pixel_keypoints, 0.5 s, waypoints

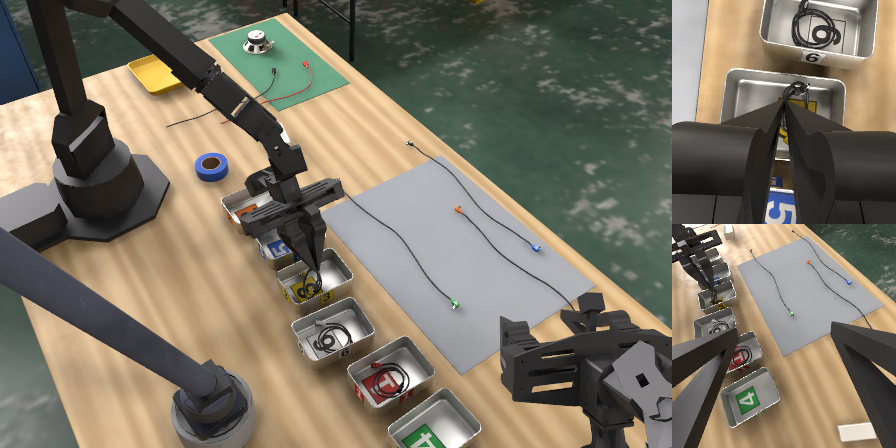R 204 102 618, -18 -19 97, 98 -7 16, 66. L -34 57 883, 29 90 33, -83 41 -39, 2. Camera 1594, 0 -67 -74

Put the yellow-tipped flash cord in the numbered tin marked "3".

R769724500 L465464526475581528500560539
